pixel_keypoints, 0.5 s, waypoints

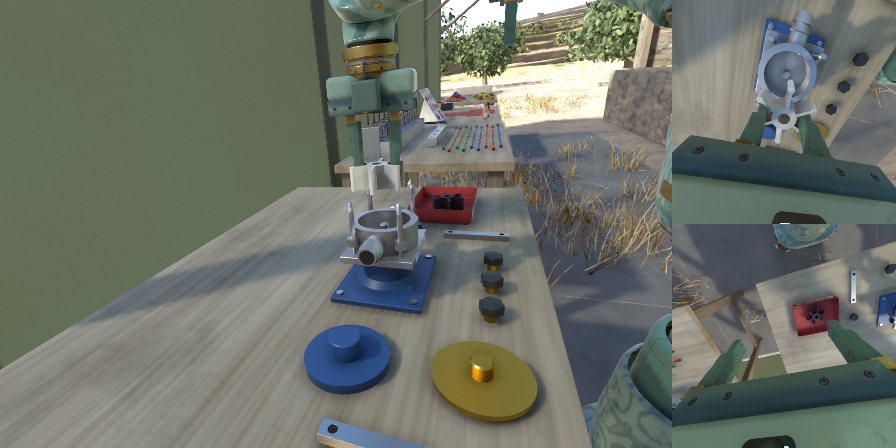R 382 -408 772, 11 93 36, -41 37 -83, 110. L 58 -81 493, 10 93 35, 94 2 -33, 40. Base. Camera 309, -11 -93 -36

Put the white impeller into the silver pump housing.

R675135499 L538284558550413567536413542 B500500500
